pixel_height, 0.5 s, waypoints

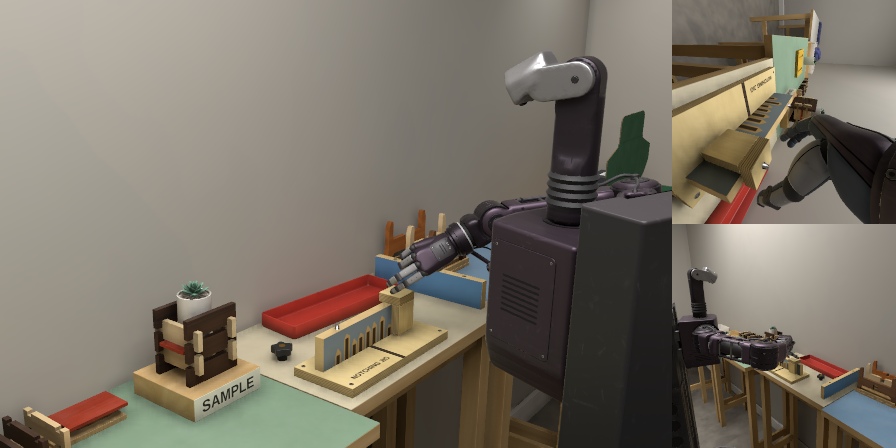R 136 516 1408, -60 65 47, -62 0 -79, 66, tips 13 0 104, 20 79 106, 5 79 105, -8 34 55, -18 32 50. Base. Camera 641, 0 28 96, 100 -1 0

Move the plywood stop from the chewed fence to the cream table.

R404291103500500500501t500500500i500500500m500500500l500500500 B500500500
